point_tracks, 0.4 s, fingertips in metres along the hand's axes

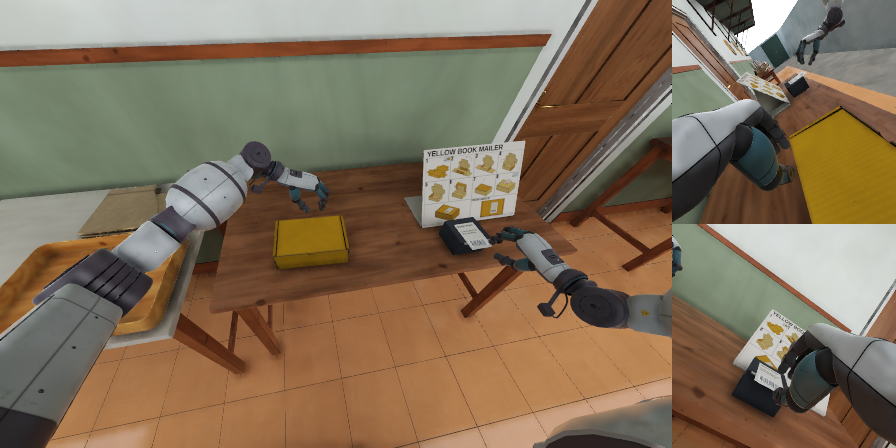R 503 77 694, -12 6 99, -15 -99 4, 26, tips 21 35 153, 30 81 154, 6 81 155. L -80 -63 803, 22 64 73, -97 24 8, 31, tips 21 -32 153, 30 -83 155, 6 -84 154. Base. Head -9 47. Camera 1460, 0 -68 -73
0: (536.6, 250.4, 0.575)
1: (498.8, 255.3, 0.693)
2: (496.2, 240.5, 0.694)
3 thumb: (0.021, 0.035, 0.153)
4 index: (0.030, 0.081, 0.154)
5 middle: (0.006, 0.081, 0.155)
10: (301.6, 179.3, 0.715)
11: (306.0, 207.3, 0.805)
12: (319.5, 203.8, 0.801)
13 thumb: (0.021, -0.032, 0.153)
14 index: (0.030, -0.083, 0.155)
15 middle: (0.006, -0.084, 0.154)
base: (0.000, 0.000, 0.000)
head: (-0.150, 0.822)

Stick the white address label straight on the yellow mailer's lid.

0: (520.1, 264.6, 0.619)
1: (484.7, 255.3, 0.740)
2: (485.8, 242.2, 0.727)
3 thumb: (0.022, 0.035, 0.153)
4 index: (0.030, 0.082, 0.154)
10: (301.5, 179.4, 0.716)
11: (305.9, 207.4, 0.806)
12: (319.5, 203.8, 0.802)
14 index: (0.030, -0.084, 0.154)
